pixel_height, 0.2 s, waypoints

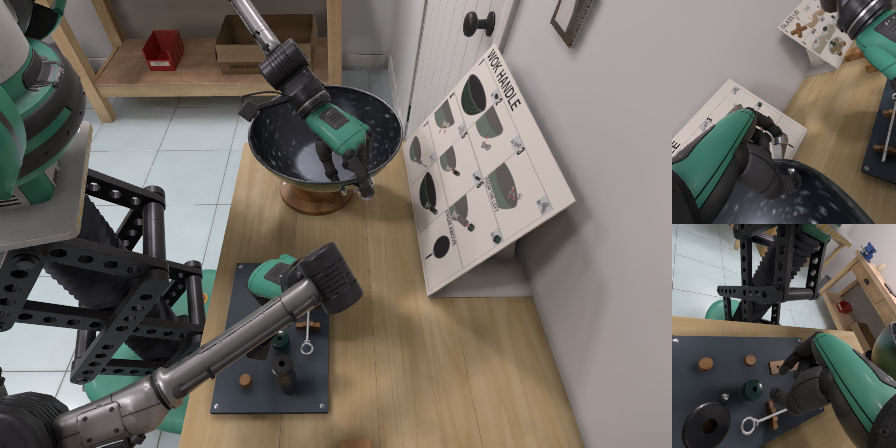R -100 581 282, 1 100 0, -78 1 62, 10, tips 15 29 125, 15 64 125, 7 44 74, -10 40 66, -21 39 60. L 19 492 476, 20 96 -19, -72 28 64, 31, tips 15 -15 124, 16 -77 125, 6 -45 63, -10 -43 56, -22 -42 51. Base. Camera 646, -1 78 62, 100 1 0

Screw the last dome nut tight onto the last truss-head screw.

R276316064497480501501t499500500i500500500m500500499r500500500l500500500 L349185153499500500485t502482498i501516498m500500500r500500500l500500500 B500500500
